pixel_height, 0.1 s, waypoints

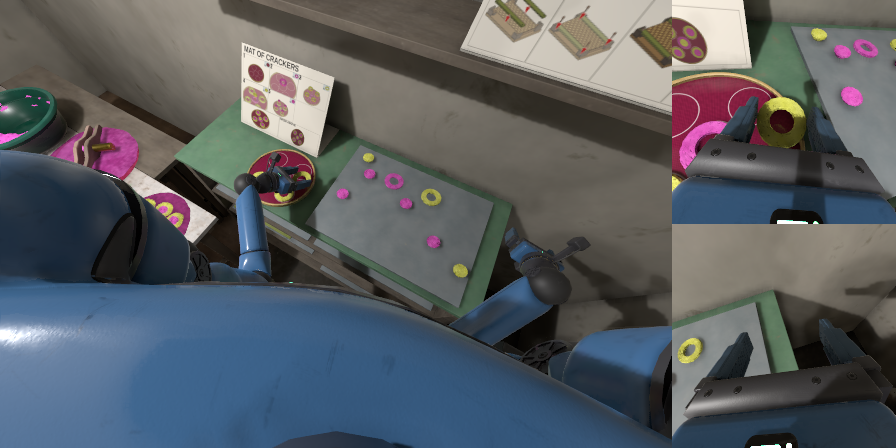R 550 612 222, 52 59 62, 77 0 -64, 94. L -131 708 525, 64 54 55, 65 0 -76, 69. Camera 772, 0 91 42, 100 0 0

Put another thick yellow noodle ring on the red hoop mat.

R528243159 L296175059500498501499
